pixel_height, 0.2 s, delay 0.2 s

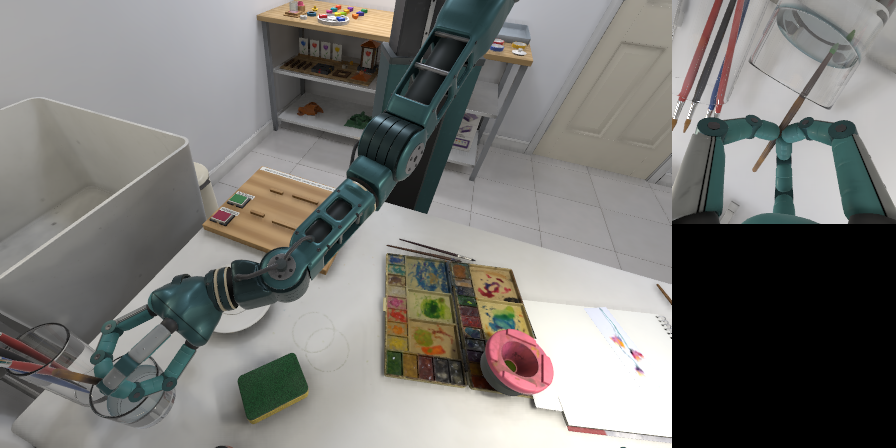R -245 397 104, -58 14 -80, 81 0 -59, 2, tips 0 -15 135, 6 3 136, -6 3 137. Base. Camera 539, 4 72 69, 100 -5 0

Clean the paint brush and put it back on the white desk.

R103390141500500500498t500513491i484491485m515491485 B500500500
